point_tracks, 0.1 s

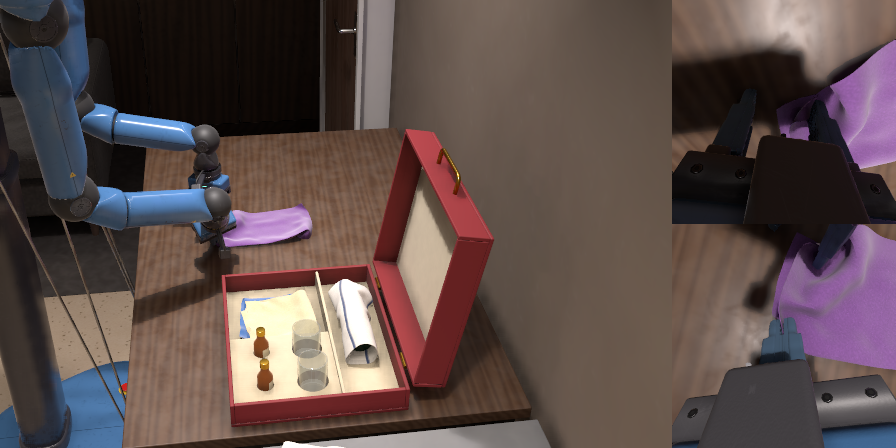R -301 34 2096, -14 35 93, 86 -42 29, 2. L -319 -15 2199, 1 85 53, 93 18 -31, 56. Base. Camera 1172, 1 -85 -53
0: (213.3, 219.9, 1.984)
1: (208.8, 238.9, 2.092)
2: (216.9, 235.1, 2.099)
10: (207.4, 176.3, 2.136)
11: (224.8, 219.7, 2.187)
12: (198.7, 214.5, 2.211)
base: (0.000, 0.000, 0.000)

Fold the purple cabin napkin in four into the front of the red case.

0: (213.4, 219.9, 1.985)
1: (209.3, 238.7, 2.093)
2: (216.6, 235.3, 2.099)
10: (207.0, 174.0, 2.133)
11: (224.5, 217.5, 2.184)
12: (198.5, 212.5, 2.208)
